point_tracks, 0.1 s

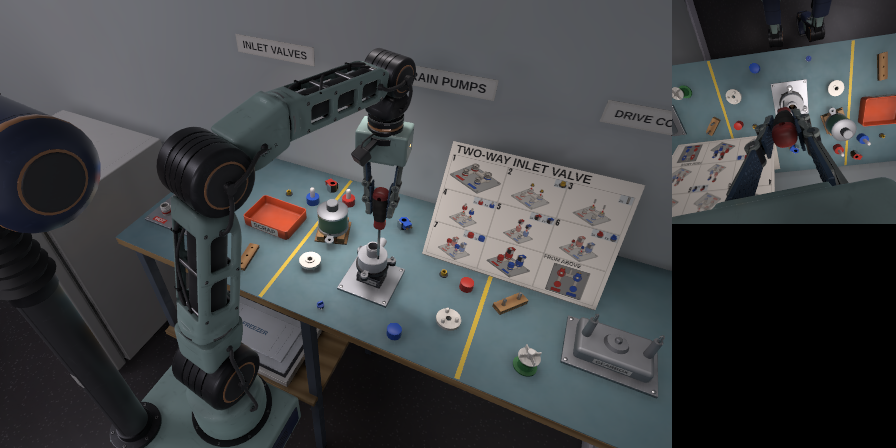R 91 -39 917, 2 74 68, -94 -21 25, 31. Base. Camera 868, -2 -74 -68
0: (382.5, 154.8, 0.836)
1: (391.4, 206.4, 0.911)
2: (367.5, 201.5, 0.923)
base: (0.000, 0.000, 0.000)

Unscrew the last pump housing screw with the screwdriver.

0: (373.0, 157.0, 0.831)
1: (374.0, 208.6, 0.907)
2: (366.8, 204.0, 0.918)
